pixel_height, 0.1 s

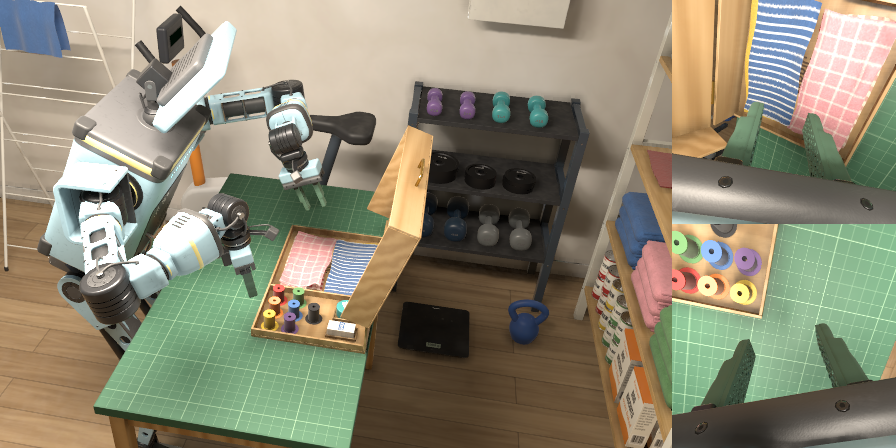R -158 1069 1267, 21 98 -3, 26 -8 -96, 57. L -12 1051 1599, 40 91 -6, -90 40 15, 38. Base. Camera 1280, 3 57 82, 100 -4 0

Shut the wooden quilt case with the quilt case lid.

R243292206500500500500 L317192269498500490496 B500500500
